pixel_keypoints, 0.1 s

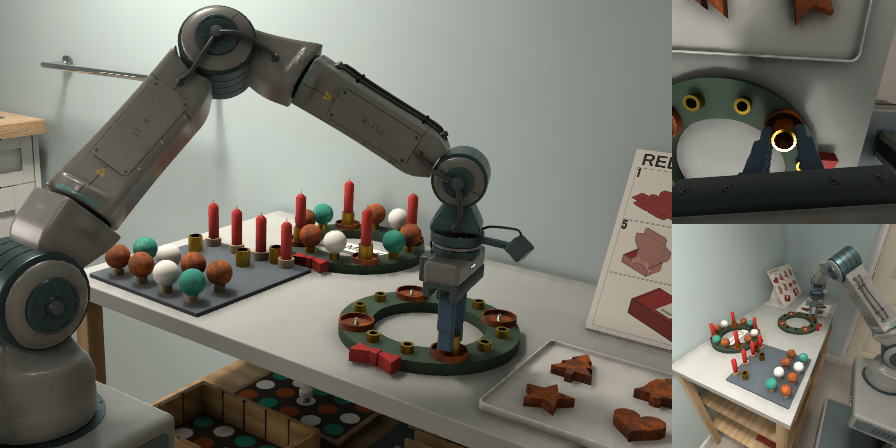R 155 153 1087, -2 96 28, -47 24 -85, 26. Base. Camera 491, 3 -96 -28

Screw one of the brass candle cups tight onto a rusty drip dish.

R618542500623662493601670509 B500500500
